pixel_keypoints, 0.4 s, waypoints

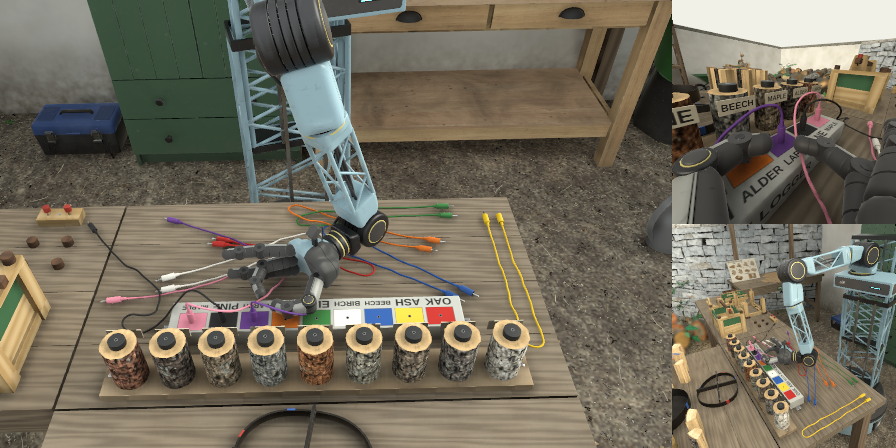R -137 148 1127, -71 54 -46, -70 -48 52, 25, tips 0 -26 158, 30 124 157, 0 22 160, -30 124 158. Camera 1751, -1 -73 -69

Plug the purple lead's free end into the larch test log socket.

R464493527429559548415540535t500502501i500500500m500499500r500501499
